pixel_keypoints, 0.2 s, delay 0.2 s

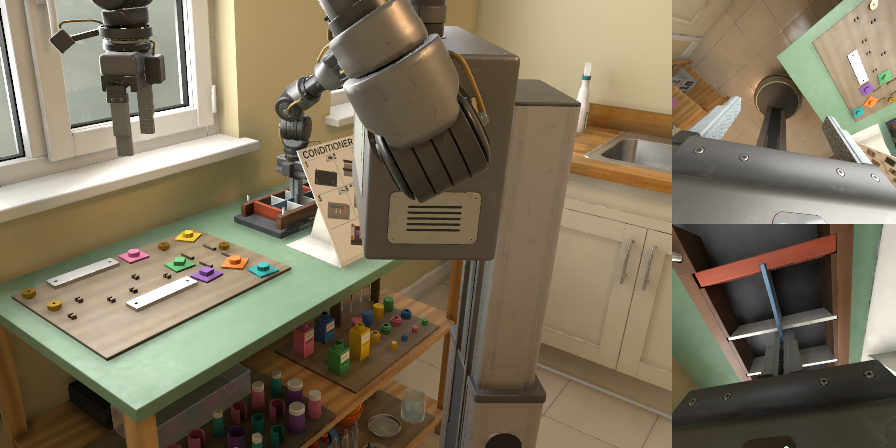R -115 -75 1837, -2 92 39, 78 26 -57, 3. L -286 -127 917, -2 92 38, -2 -38 92, 110. Base. Camera 693, 2 -92 -38

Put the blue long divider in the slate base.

R459402500458461499461462502 L293239500 B500500500
